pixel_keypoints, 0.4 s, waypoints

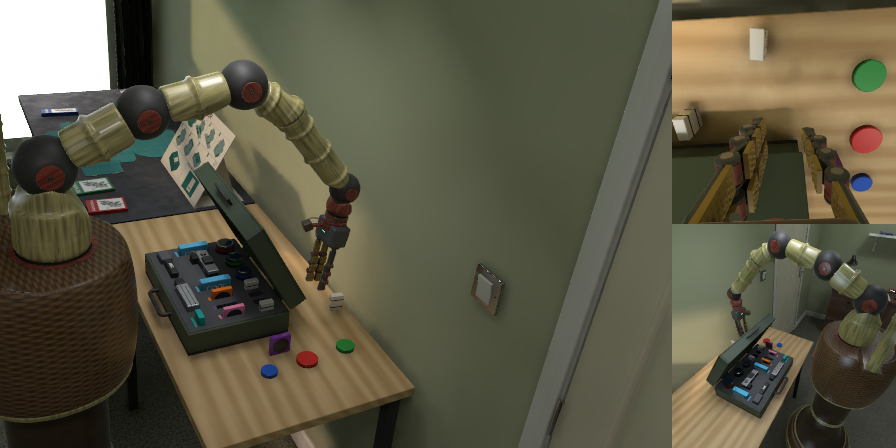R -48 151 1927, -26 88 40, 46 47 -75, 36. Base. Camera 1209, 10 -87 -48

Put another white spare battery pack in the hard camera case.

R464504570449549567457564568 B500500500
